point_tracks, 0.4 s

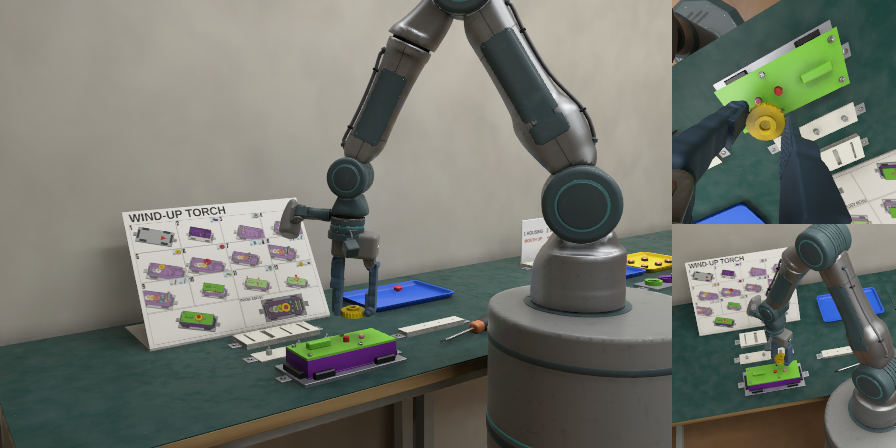R 10 157 1266, -7 98 18, -98 -10 18, 44. Base. Camera 1245, -2 -99 -15
0: (344.9, 244.5, 1.244)
1: (357.2, 308.8, 1.261)
2: (323.8, 304.7, 1.272)
base: (0.000, 0.000, 0.000)

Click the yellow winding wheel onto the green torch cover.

0: (336.7, 258.9, 1.219)
1: (348.5, 324.5, 1.235)
2: (315.6, 320.8, 1.242)
